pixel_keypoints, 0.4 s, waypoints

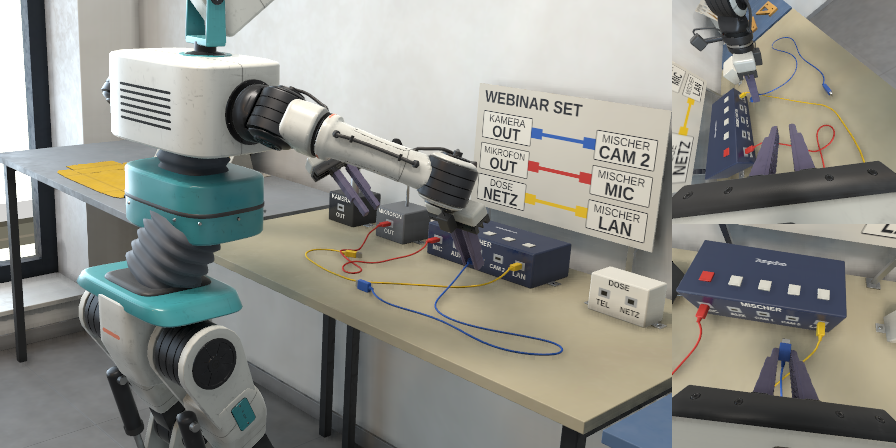R 297 79 1909, 33 74 59, 67 26 -69, 20. L 75 -39 1986, 56 80 -21, -81 48 -33, 20. Base. Camera 641, 4 -96 -27

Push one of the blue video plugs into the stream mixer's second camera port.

R629494510641553504648557511 L503411500526479500540466500 B499500500
